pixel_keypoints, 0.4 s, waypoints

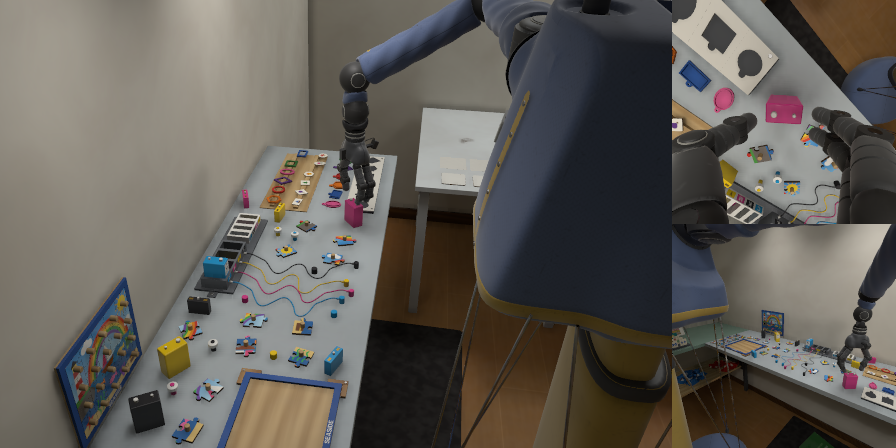R 56 -102 1910, 0 85 52, 51 45 -73, 71, tips 0 -48 177, 15 46 178, -15 46 178. Base. Camera 1842, 1 -85 -53

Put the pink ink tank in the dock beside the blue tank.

R518416513508457514525478510t500500500i500500500m500500500 B500500500
